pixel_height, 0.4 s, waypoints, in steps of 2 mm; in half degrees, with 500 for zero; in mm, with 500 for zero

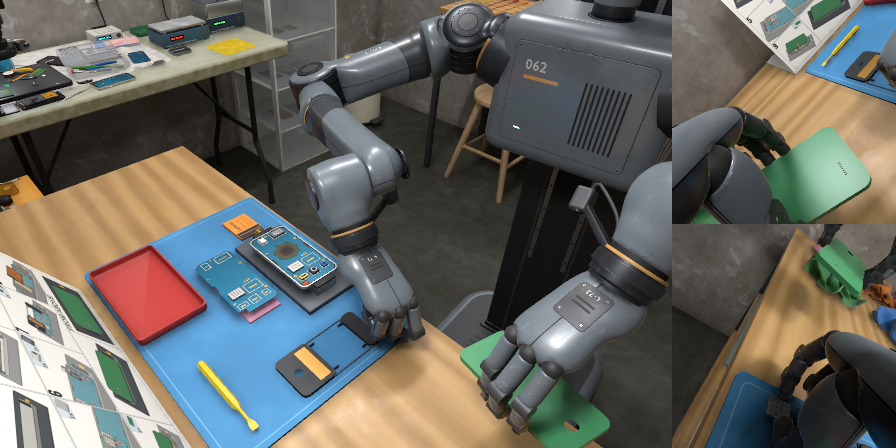R 71 549 464, 1 100 -1, 53 -2 -85, 7, tips 17 29 108, 25 61 109, 6 45 64, -14 42 57. L 199 444 310, 1 100 0, 89 -1 47, 67, tips 17 -6 123, 28 -90 125, 6 -90 125, -17 -91 121. Camera 1355, 0 61 79, 100 1 0

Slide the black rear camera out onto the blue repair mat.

R379305423499500500502t500500500i500503500m500499510r500498509 L528378456500500500484t500487500i501507500m500505500r498501500
